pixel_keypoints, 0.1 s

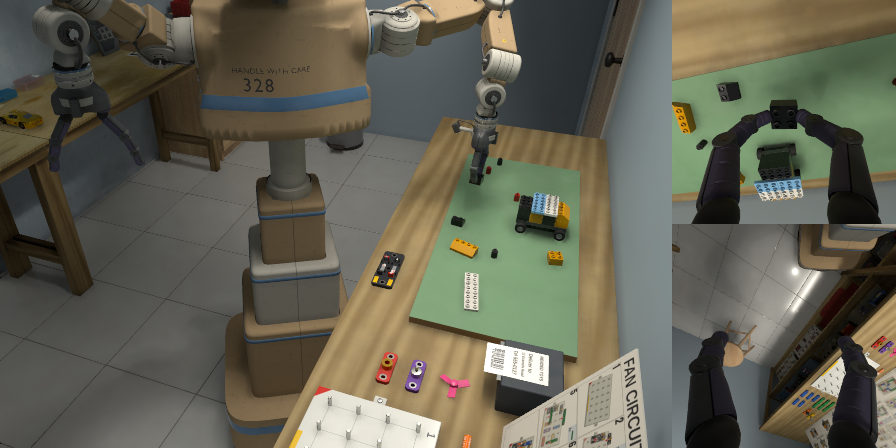R -434 -114 1025, 0 82 57, 99 -9 13, 126, tips 0 -74 146, 0 74 147. L 388 -135 1554, 0 83 56, 48 -49 73, 25, tips 0 21 145, 0 -20 146. Base. Camera 892, 0 -82 -57

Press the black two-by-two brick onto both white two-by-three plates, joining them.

R245312500 L666365476660422474658428480t500472486i500542475 B500500500
